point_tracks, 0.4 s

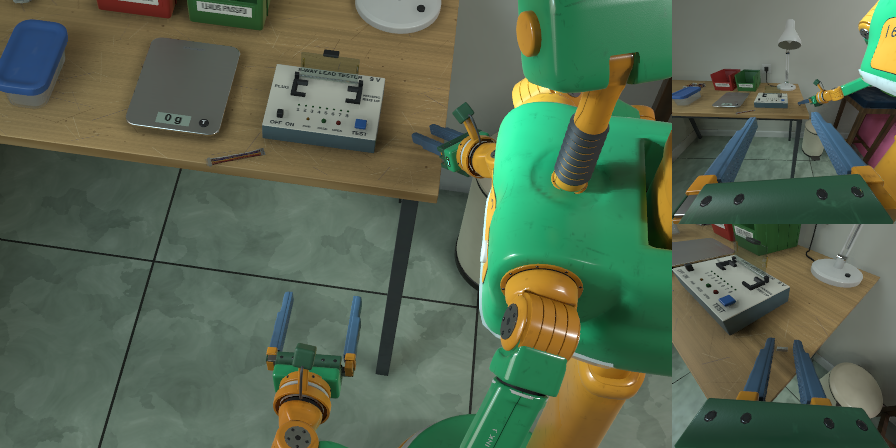R 160 -157 1847, -47 -29 84, 85 -42 32, 27. L -18 107 1392, 14 -69 71, 99 5 -14, 80. Camera 1434, 4 -58 -81
0: (465.0, 149.6, 1.746)
1: (415.2, 138.8, 1.839)
2: (437.0, 128.3, 1.854)
10: (306.9, 375.5, 1.307)
11: (358.7, 305.9, 1.385)
12: (284.1, 301.0, 1.399)

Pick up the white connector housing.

0: (461.5, 147.9, 1.752)
1: (412.6, 137.6, 1.845)
2: (434.5, 127.3, 1.860)
10: (306.9, 375.4, 1.307)
11: (358.7, 305.8, 1.385)
12: (284.2, 300.9, 1.399)
